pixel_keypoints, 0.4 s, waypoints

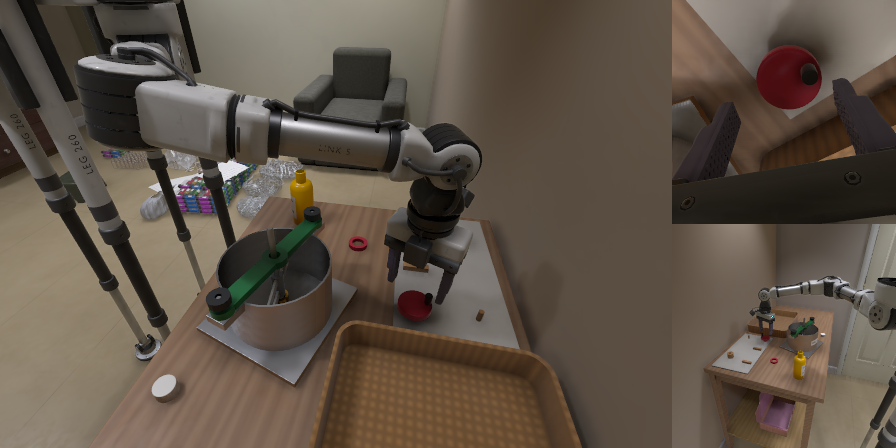R 131 98 515, -1 80 60, 83 34 -44, 72. Base. Camera 463, 0 -81 -59

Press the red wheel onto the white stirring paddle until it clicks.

R593502504554572504607606504 B499500500
